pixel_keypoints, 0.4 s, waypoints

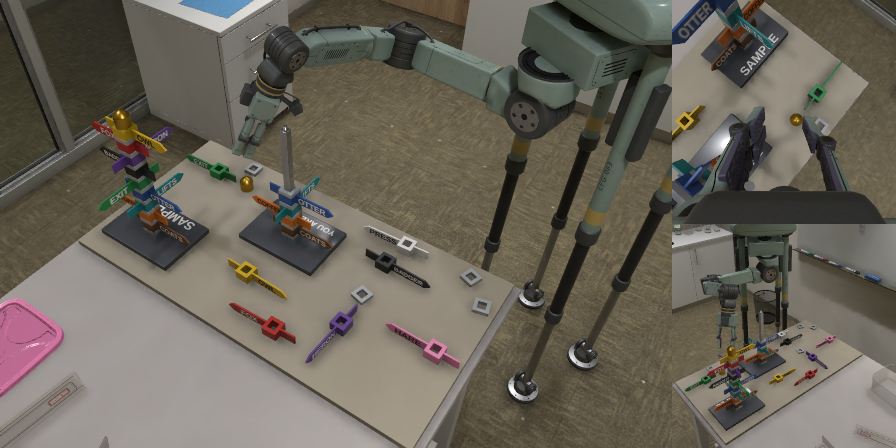R -203 -184 1389, -43 66 62, -8 -71 70, 48. Base. Camera 1802, 0 -70 -72

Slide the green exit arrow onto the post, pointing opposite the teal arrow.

R398334542377393556393370551 B500500500
